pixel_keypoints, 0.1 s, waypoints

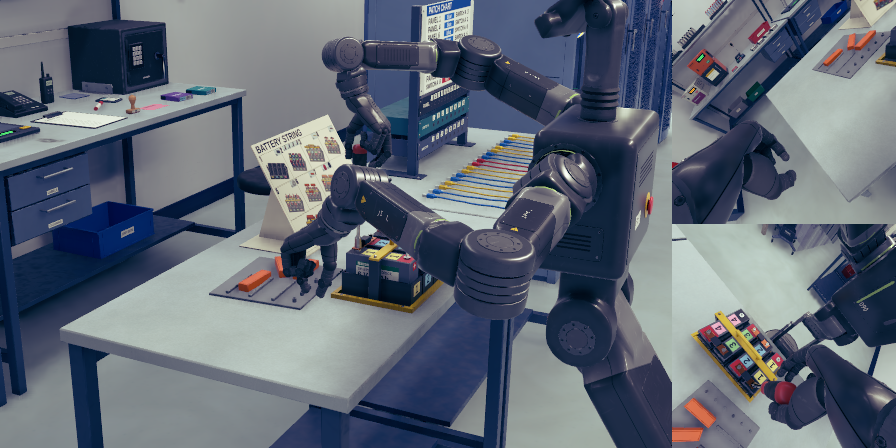R 54 -141 1976, -31 89 35, 93 35 -8, 38, tips 15 20 125, 24 73 125, 6 73 126, -10 40 66, -21 39 60. L -39 107 1564, 0 95 31, 81 18 -55, 6, tips 16 -32 124, 16 -62 126, 6 -43 74, -10 -40 66, -22 -39 59. Base. Camera 792, 0 -95 -31

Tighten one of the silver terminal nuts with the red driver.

R543321500511392500538408500t500500500i500500500m500500500r500500500l500500500 L475492499481596500471592498t500500500i500500500m500500500l500500499 B500500500
